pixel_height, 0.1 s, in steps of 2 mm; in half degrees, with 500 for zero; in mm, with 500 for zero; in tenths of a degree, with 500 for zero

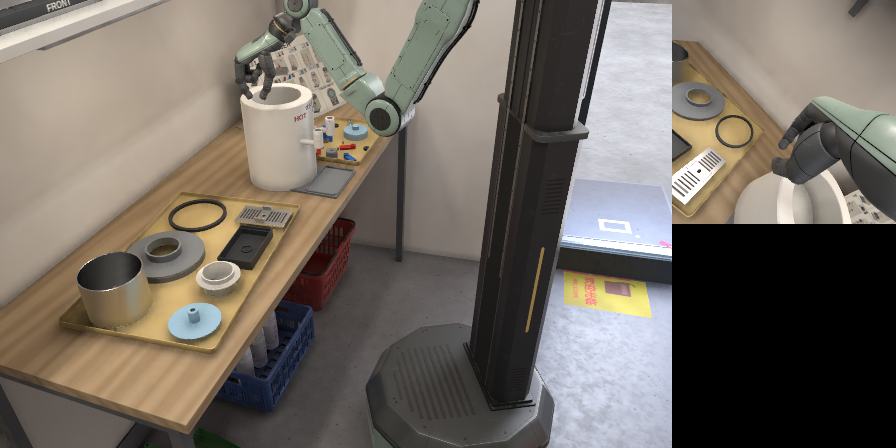R -233 554 1481, -5 100 1, -99 -5 10, 7, tips 20 36 148, 22 72 149, 8 53 89, -14 48 79. Base. Camera 1683, -2 55 83, 100 4 0

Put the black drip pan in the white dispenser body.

R255092565500500500495t500507498i501493498m500500499r500500500 B471499551
